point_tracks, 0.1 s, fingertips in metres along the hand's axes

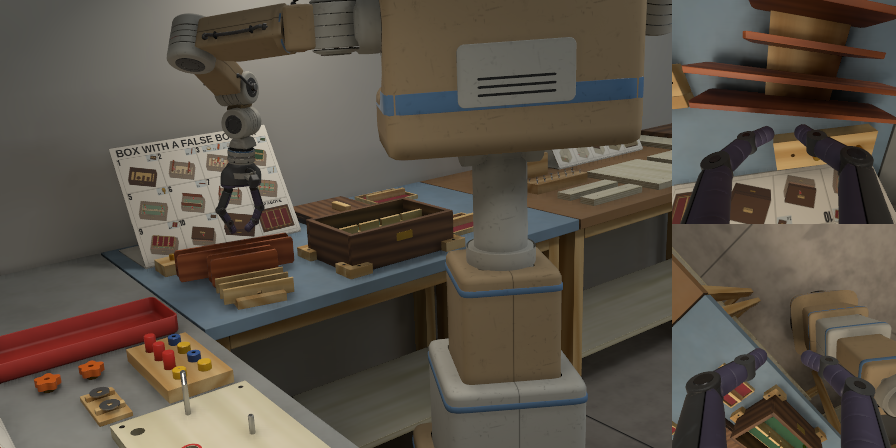R 522 -193 1698, 7 96 27, -13 28 -95, 34, tips 0 -25 146, 0 25 147. L -213 5 1754, -5 95 31, -87 12 -49, 20, tips 0 19 146, 0 -18 146. Base. Camera 1381, -7 -96 -27
0: (576.6, 77.8, 1.665)
1: (573.9, 131.7, 1.723)
2: (578.0, 136.0, 1.672)
3 thumb: (0.000, -0.025, 0.146)
4 index: (0.000, 0.025, 0.147)
10: (240.1, 173.3, 1.717)
11: (231.4, 226.4, 1.744)
12: (247.9, 224.3, 1.763)
13 thumb: (0.000, 0.019, 0.146)
14 index: (0.000, -0.018, 0.146)
base: (0.000, 0.000, 0.000)

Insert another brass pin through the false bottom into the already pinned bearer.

0: (576.6, 77.8, 1.665)
1: (573.9, 131.7, 1.724)
2: (578.0, 136.0, 1.672)
3 thumb: (0.000, -0.026, 0.147)
4 index: (0.000, 0.026, 0.147)
10: (221.6, 175.4, 1.735)
11: (213.0, 227.4, 1.766)
12: (228.4, 224.4, 1.789)
14 index: (0.000, -0.017, 0.146)
